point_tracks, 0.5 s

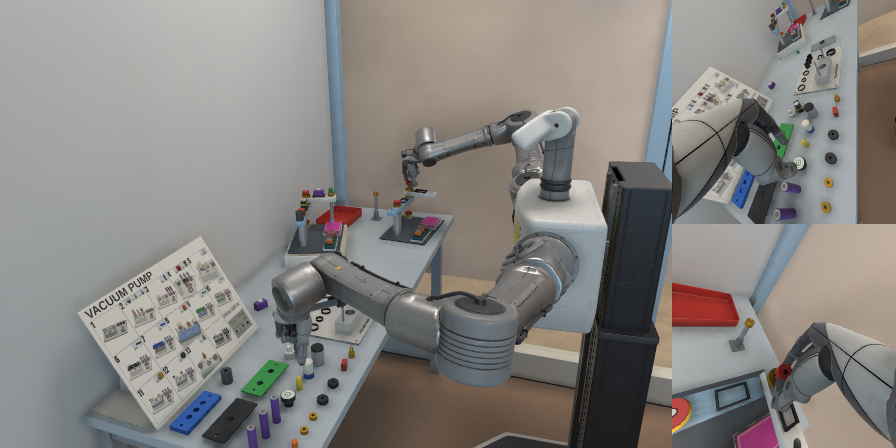R 292 -155 2103, 5 92 40, -28 -37 89, 10, tips 17 32 122, 18 69 122, 7 48 68, -12 46 60. L -77 268 1118, 5 93 36, 31 33 -89, 18, tips 15 -27 134, 17 -75 135, 7 -47 80, -11 -44 71. Base. Camera 1583, -5 -93 -36
0: (409.0, 154.4, 2.055)
1: (410.4, 185.0, 2.089)
2: (407.3, 182.7, 2.116)
3: (0.017, 0.032, 0.122)
4: (0.018, 0.069, 0.122)
5: (0.007, 0.048, 0.068)
6: (-0.012, 0.046, 0.060)
10: (294.0, 300.4, 1.075)
11: (300.7, 355.6, 1.101)
12: (296.3, 345.8, 1.135)
13: (0.015, -0.027, 0.134)
14: (0.017, -0.075, 0.135)
15: (0.007, -0.047, 0.080)
16: (-0.011, -0.044, 0.071)
base: (0.000, 0.000, 0.000)

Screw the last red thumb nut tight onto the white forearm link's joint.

0: (408.9, 156.0, 2.057)
1: (408.2, 186.2, 2.096)
2: (409.5, 184.6, 2.113)
3: (0.016, 0.040, 0.120)
4: (0.019, 0.062, 0.120)
5: (0.007, 0.049, 0.068)
10: (293.8, 300.1, 1.075)
11: (300.5, 355.4, 1.102)
12: (296.1, 345.5, 1.136)
14: (0.017, -0.075, 0.136)
